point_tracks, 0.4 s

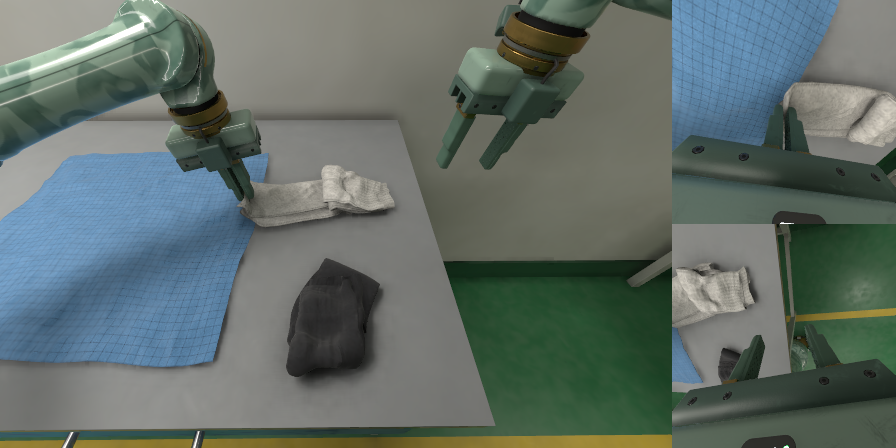R 176 -89 366, -13 62 77, 99 -1 17, 55. L -152 -55 452, 14 64 76, 97 -24 2, 5. Base. Head 0 48. Camera 487, 0 -67 -74
0: (526.4, 59.6, 0.274)
1: (440.7, 155.9, 0.360)
2: (491.5, 157.4, 0.373)
10: (207.2, 123.5, 0.362)
11: (250.3, 188.2, 0.453)
12: (235.6, 191.7, 0.452)
base: (0.000, 0.000, 0.000)
head: (-0.001, 0.839)

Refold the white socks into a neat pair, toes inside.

0: (460.1, 74.4, 0.318)
1: (396.6, 156.8, 0.403)
2: (444.1, 161.0, 0.414)
10: (207.2, 123.4, 0.362)
11: (250.9, 188.0, 0.453)
12: (235.1, 191.9, 0.452)
head: (-0.001, 0.841)
